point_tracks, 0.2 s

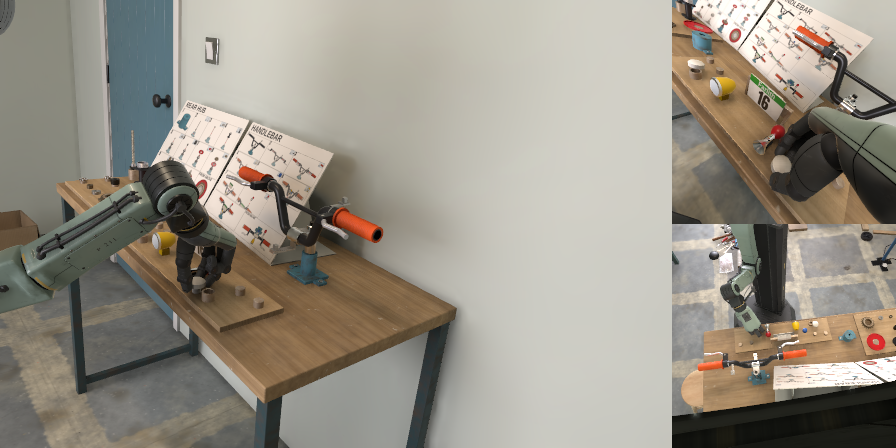R -274 110 983, -25 88 40, 48 -24 84, 25, tips 20 32 148, 31 76 150, 8 77 149, -13 49 76. Base. Camera 498, 11 -94 -33
0: (205.4, 225.1, 0.935)
1: (188.0, 282.6, 0.964)
2: (204.3, 274.9, 1.002)
3: (0.020, 0.032, 0.148)
4: (0.031, 0.076, 0.150)
5: (0.008, 0.077, 0.149)
6: (-0.013, 0.049, 0.076)
base: (0.000, 0.000, 0.000)

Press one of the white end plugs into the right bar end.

0: (205.6, 218.0, 0.931)
1: (190.9, 274.7, 0.966)
2: (202.0, 269.7, 0.991)
3: (0.022, 0.055, 0.142)
4: (0.029, 0.062, 0.146)
5: (0.008, 0.065, 0.146)
6: (-0.013, 0.049, 0.073)
